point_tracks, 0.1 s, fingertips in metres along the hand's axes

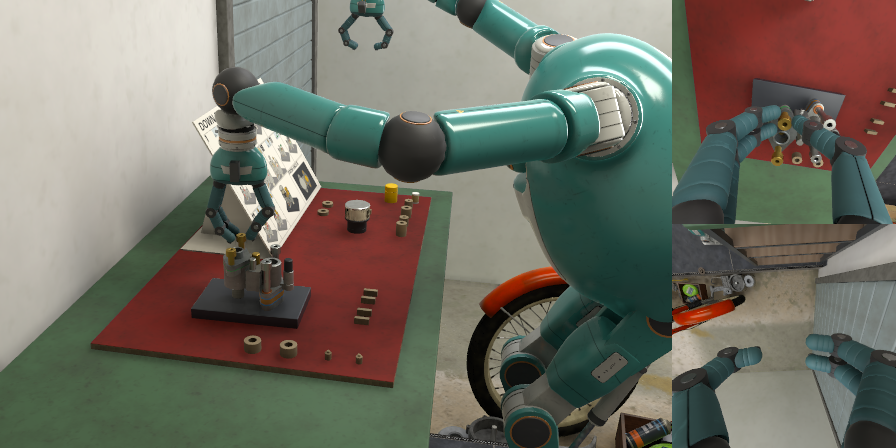R 78 -460 1902, -3 92 39, -98 -9 15, 42, tips 0 -30 129, 12 29 130, -12 29 130. L -158 12 1192, -2 92 40, 100 4 -3, 13, tips 0 17 145, 12 -12 145, -12 -15 146. Base. Camera 610, 2 -92 -39
0: (366.4, 1.5, 1.855)
1: (376.2, 49.5, 1.897)
2: (352.8, 48.1, 1.907)
3 thumb: (0.000, -0.030, 0.129)
4 index: (0.012, 0.029, 0.130)
5 middle: (-0.012, 0.029, 0.130)
10: (237.5, 161.2, 1.144)
11: (249.7, 230.7, 1.192)
12: (229.7, 229.9, 1.193)
13 thumb: (0.000, 0.017, 0.145)
14 index: (0.012, -0.012, 0.145)
15 middle: (-0.012, -0.015, 0.146)
base: (0.000, 0.000, 0.000)

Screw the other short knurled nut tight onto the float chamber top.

0: (366.4, 1.5, 1.855)
1: (376.2, 49.4, 1.897)
2: (352.9, 48.1, 1.906)
10: (235.8, 161.3, 1.144)
11: (248.9, 228.8, 1.198)
12: (227.8, 232.1, 1.184)
14 index: (0.012, -0.015, 0.145)
15 middle: (-0.012, -0.016, 0.146)
